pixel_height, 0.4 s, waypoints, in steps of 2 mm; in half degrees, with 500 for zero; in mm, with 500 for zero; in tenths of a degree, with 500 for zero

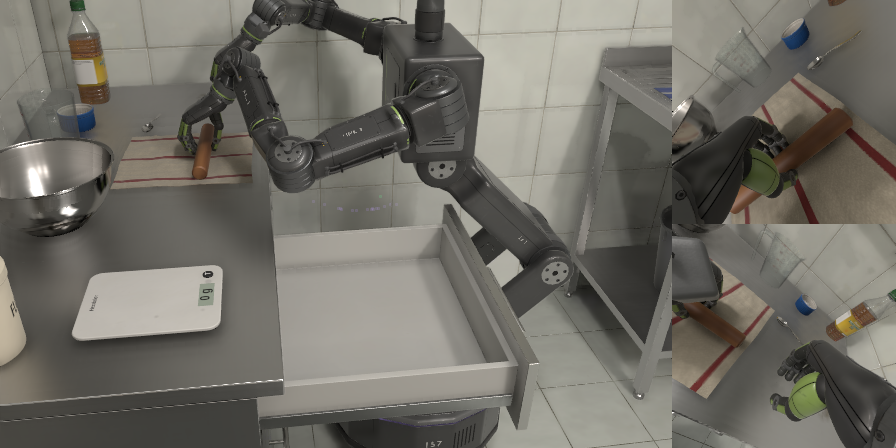R -267 573 1637, 0 100 0, -99 0 -11, 27, tips 15 26 124, 21 68 125, 4 69 126, -12 69 122, -28 71 109. L -310 636 1429, 1 100 -1, 100 -1 0, 28, tips 16 -26 124, 21 -70 125, 5 -69 125, -12 -68 121, -27 -67 110. Base. Camera 1572, 0 51 86, 100 1 0

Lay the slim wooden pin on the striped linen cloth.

R232089499500500500501t500500500i500500500m500500500r500500500l500500500 L204146467500500500485t502478493i499513496m499506498r500502499l500500500 B500500500
